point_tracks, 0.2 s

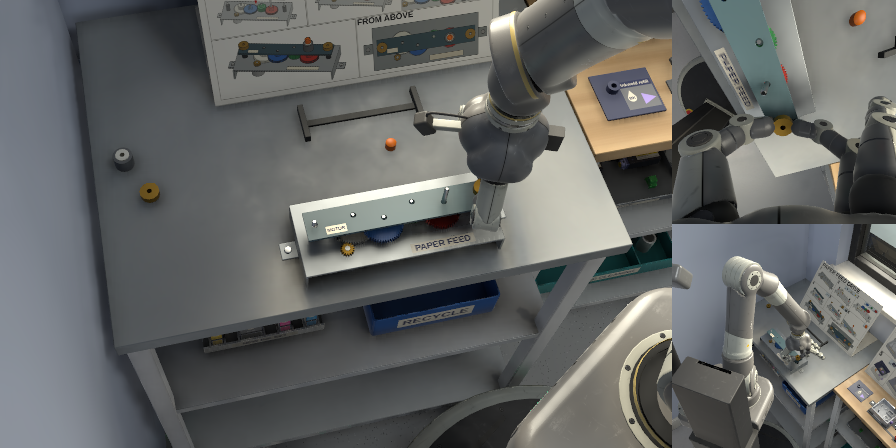R 186 -43 1106, -3 45 89, 15 -88 45, 18, tips 0 -23 157, 30 111 168, 0 18 158, -30 113 166. Base. Camera 1004, 4 -48 -87
0: (500.4, 137.9, 0.999)
1: (480.4, 202.0, 1.097)
2: (482.5, 175.9, 1.114)
3: (0.000, -0.023, 0.157)
4: (0.030, 0.111, 0.168)
5: (0.000, 0.018, 0.158)
6: (-0.030, 0.113, 0.166)
base: (0.000, 0.000, 0.000)

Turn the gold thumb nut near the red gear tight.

0: (498.6, 137.1, 0.998)
1: (476.8, 195.3, 1.101)
2: (486.1, 182.0, 1.110)
3: (0.000, -0.018, 0.155)
4: (0.030, 0.110, 0.169)
5: (0.000, 0.011, 0.156)
6: (-0.030, 0.110, 0.168)
